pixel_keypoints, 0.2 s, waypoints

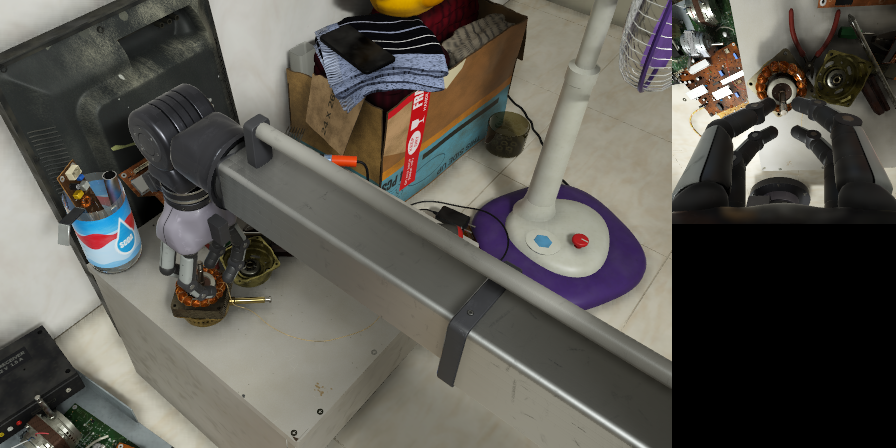R -167 67 843, 0 68 73, 65 -56 51, 16, tips 18 -16 147, 18 16 147, -18 15 146, -18 -15 146. Camera 758, 0 -68 -73

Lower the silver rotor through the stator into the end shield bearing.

R358479501361587499385560502t500500500i500500500m500500500r500500500
